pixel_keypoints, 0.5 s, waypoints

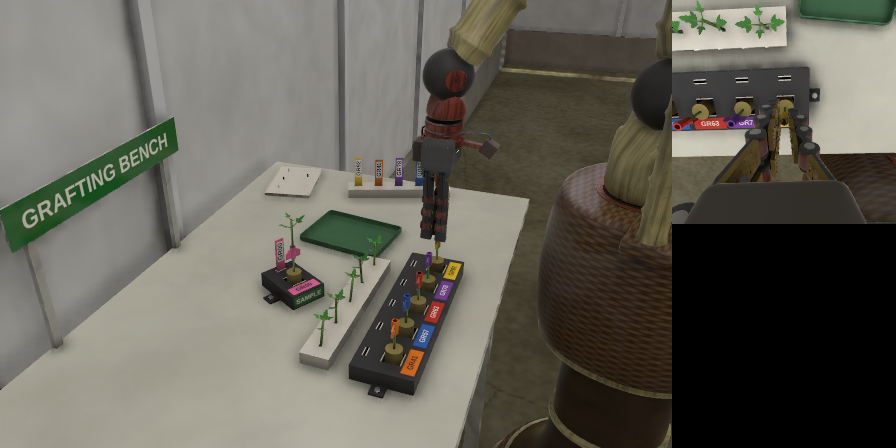R 179 7 1150, -1 89 46, 37 -42 83, 9. Base. Camera 669, -1 -88 -48

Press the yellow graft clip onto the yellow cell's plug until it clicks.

R604406497596504499599495495 B500500500
